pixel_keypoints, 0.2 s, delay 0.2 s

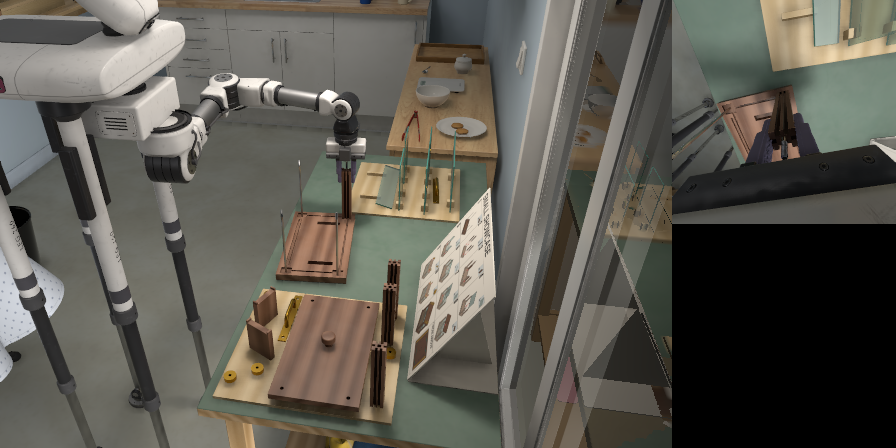R 31 -136 1677, 2 83 55, 99 4 -10, 28. Base. Camera 965, -1 -84 -55

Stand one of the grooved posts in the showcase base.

R509373499507427498512428500 B500500500
